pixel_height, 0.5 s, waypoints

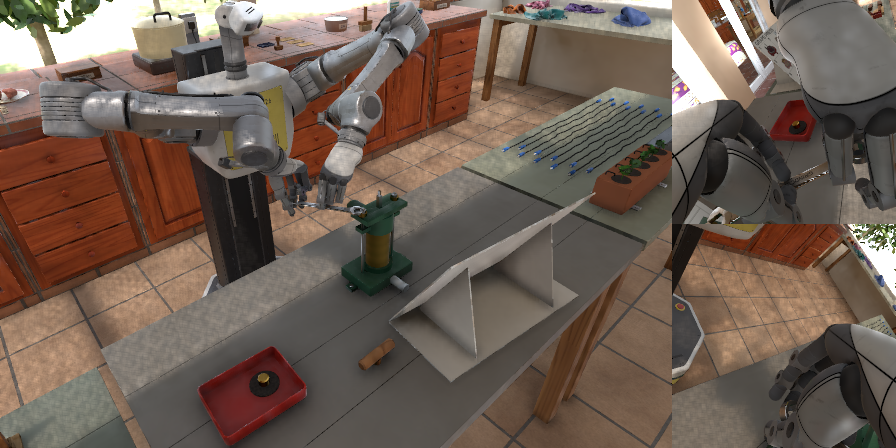R -114 563 892, 15 99 -6, 34 0 94, 18, tips 16 34 134, 26 68 136, 6 68 136, -11 43 72. L -41 550 867, -23 97 -7, 23 12 96, 0, tips 18 -39 123, 20 -62 124, 7 -48 68, -11 -46 60. Base. Camera 765, -2 57 82, 100 3 0

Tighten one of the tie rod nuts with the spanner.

R294205202500500500501t500500500m500500500r500500500 L326204216500502500500t500494498i501508496m500500500r500500500 B500500500
